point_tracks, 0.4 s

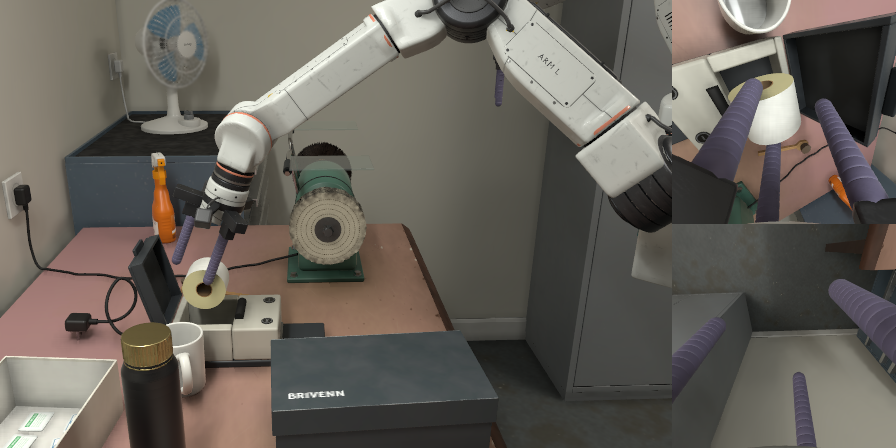R 457 -326 1681, 0 94 34, -67 25 -70, 116. L -231 71 1093, -37 88 30, -93 -34 -17, 63. Camera 605, 0 -94 -34
0: (514.7, 50.5, 1.640)
1: (522.5, 94.9, 1.728)
2: (497.3, 101.1, 1.633)
10: (221.9, 202.1, 1.057)
11: (175.4, 256.8, 1.086)
12: (222.6, 272.8, 1.101)

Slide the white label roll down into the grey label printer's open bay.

0: (514.7, 50.5, 1.640)
1: (522.4, 95.0, 1.728)
2: (497.2, 101.1, 1.633)
10: (225.3, 227.9, 1.075)
11: (190.3, 284.5, 1.107)
12: (214.5, 292.7, 1.114)
